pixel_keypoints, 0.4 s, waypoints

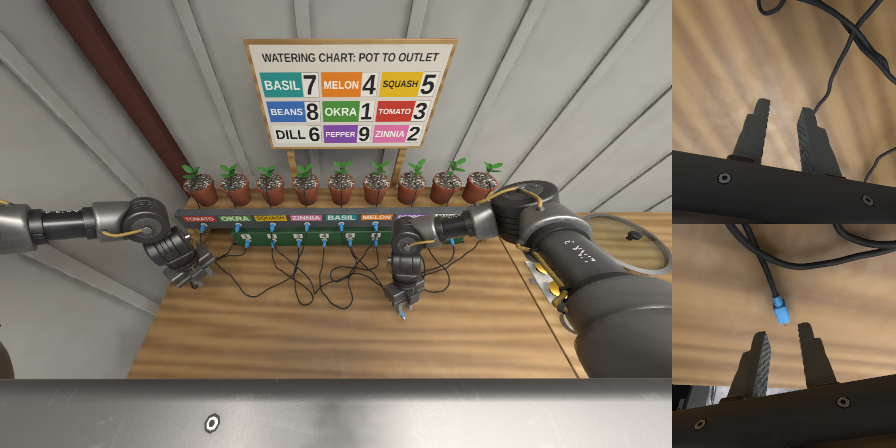R 216 268 713, 15 81 56, 90 -35 27, 27. L -405 167 692, -8 56 82, 64 -61 48, 27. Base. Head 0 52. Camera 780, 0 -62 -79

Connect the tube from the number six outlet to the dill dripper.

R564593537558634534570624534 L351555500 B500500500
